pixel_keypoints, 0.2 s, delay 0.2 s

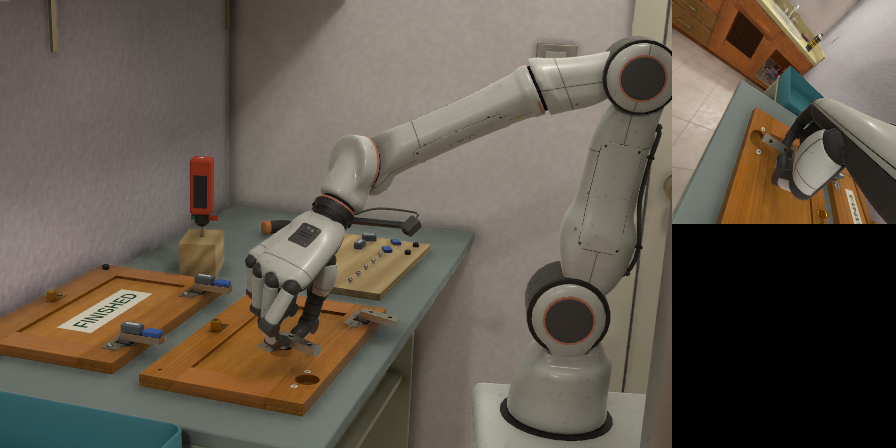R -72 177 1388, -21 93 30, -56 14 -82, 3, tips 25 49 154, 26 83 156, 9 64 89, -14 61 80, -31 59 72. Camera 1391, 3 -96 -26

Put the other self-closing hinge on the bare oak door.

R492584471476697470471704471t501508497i501492496m500499501r499500500l501500500
